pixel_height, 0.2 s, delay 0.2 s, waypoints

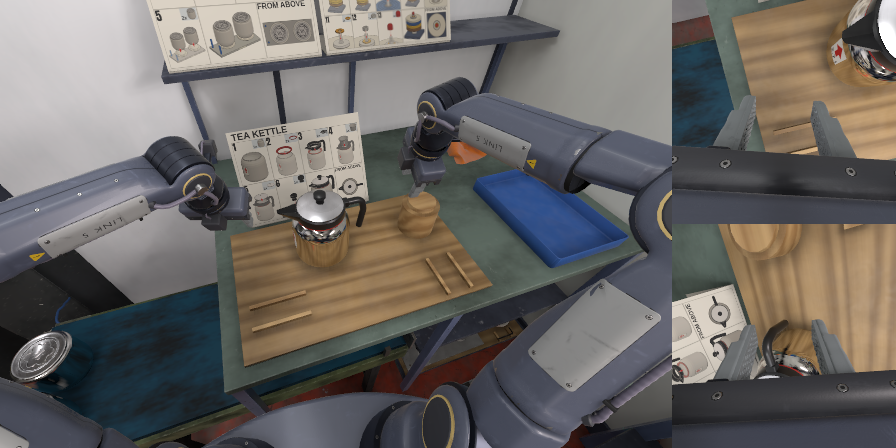R 169 420 511, -1 94 33, 15 33 -93, 50. L -214 449 415, 0 91 41, 100 0 0, 51. Base. Head -10 48. Camera 720, 0 74 67, 100 0 0

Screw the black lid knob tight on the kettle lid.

R412180301500500500500 L234221270500500500500 B500500500 E500500
